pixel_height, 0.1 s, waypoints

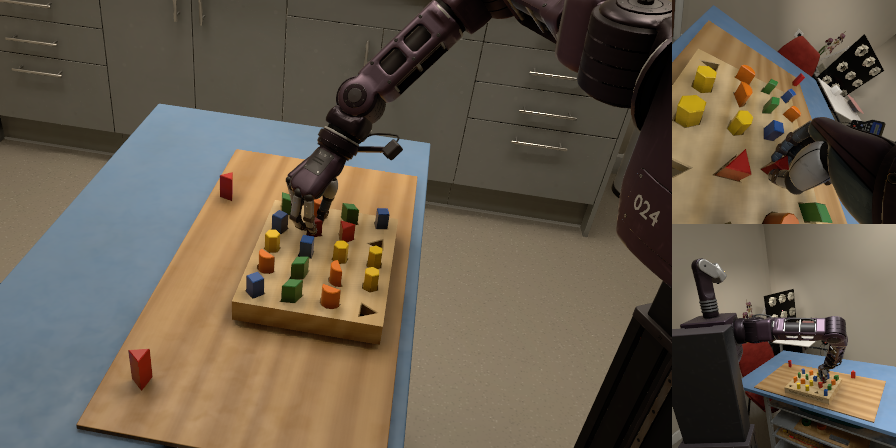R 14 611 864, -1 100 1, -68 0 -73, 8, tips 13 27 104, 21 46 105, 6 49 105, -8 34 48, -18 34 43. Base. Camera 675, 5 58 82, 100 -8 0

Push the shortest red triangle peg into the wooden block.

R312223063499500499492t501512496i498494498m500494497r500499501l500500500 B500500500
